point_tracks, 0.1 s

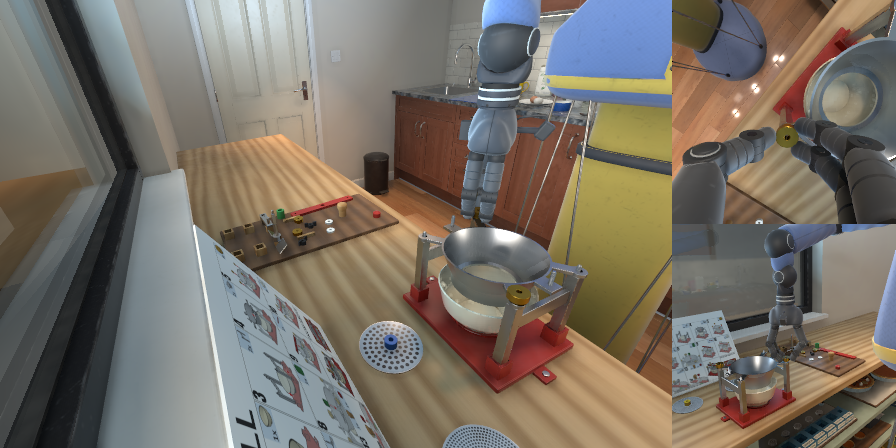R 266 -33 593, 6 87 49, -47 46 -76, 19, tips 0 -21 177, 15 22 178, -15 19 177. Base. Camera 455, -6 -87 -49
0: (489.5, 140.6, 0.534)
1: (479.6, 200.8, 0.607)
2: (476.9, 209.5, 0.578)
3: (0.000, -0.021, 0.177)
4: (0.015, 0.022, 0.178)
5: (-0.015, 0.019, 0.177)
base: (0.000, 0.000, 0.000)

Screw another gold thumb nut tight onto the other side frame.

0: (488.9, 140.1, 0.533)
1: (474.4, 199.3, 0.612)
2: (481.6, 210.2, 0.572)
3: (0.000, -0.025, 0.177)
4: (0.015, 0.026, 0.178)
5: (-0.015, 0.023, 0.177)
